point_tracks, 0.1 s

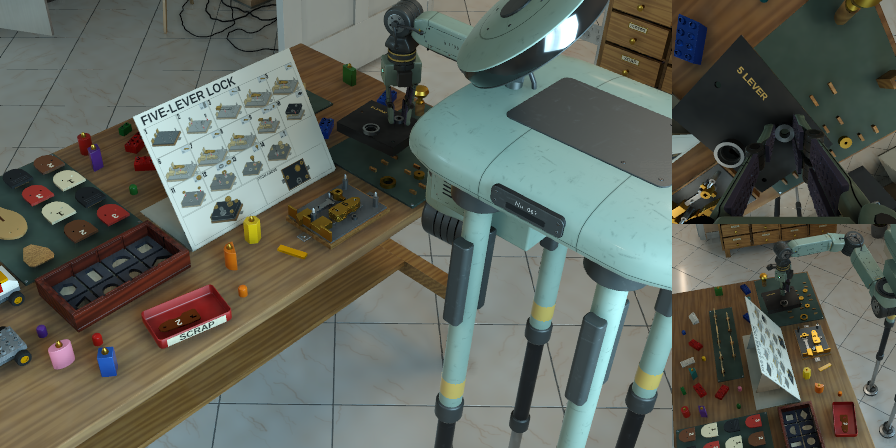R 147 -256 1998, 0 78 63, 99 -9 11, 22. Base. Camera 1960, 0 -78 -63
0: (400.1, 68.2, 1.923)
1: (389.0, 114.5, 1.996)
2: (406.4, 113.1, 2.000)
base: (0.000, 0.000, 0.000)

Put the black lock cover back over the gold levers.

0: (395.1, 74.5, 1.881)
1: (386.5, 122.5, 1.951)
2: (399.1, 119.2, 1.961)
